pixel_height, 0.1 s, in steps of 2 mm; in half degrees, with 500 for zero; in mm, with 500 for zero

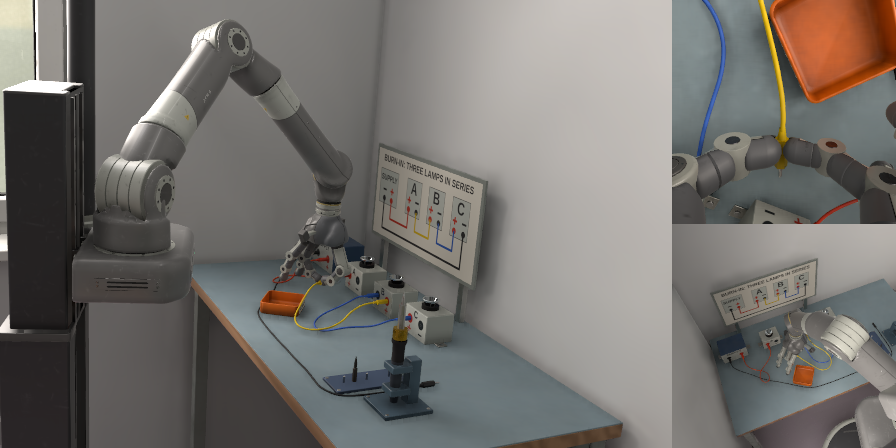R 8 624 1884, -3 100 3, -79 -4 61, 1, tips 0 -15 158, 30 94 176, 0 10 161, -30 94 177. Camera 1487, 2 24 97, 100 -7 0

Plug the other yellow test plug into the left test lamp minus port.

R322263454509509505499t500518488i500501500m500472479r500500500
